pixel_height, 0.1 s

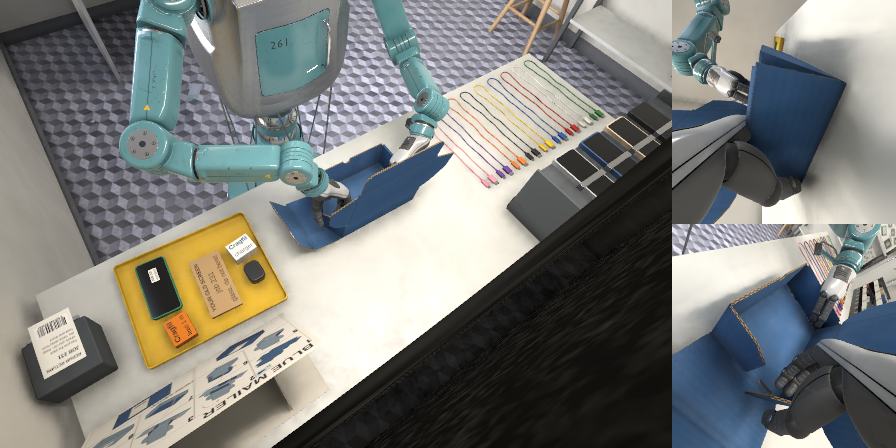R 33 835 490, -4 94 -33, 85 20 49, 30, tips 15 24 125, 21 69 125, 4 69 125. L 239 870 613, 21 79 -57, 81 19 56, 5, tips 14 -35 124, 21 -54 125, 5 -56 126. Base. Camera 890, 5 87 50, 100 -6 0

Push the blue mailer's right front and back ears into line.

R328218054500500500498t500502500i500497500m500498500 L405188018498501499495t499481492i499509496m500507497
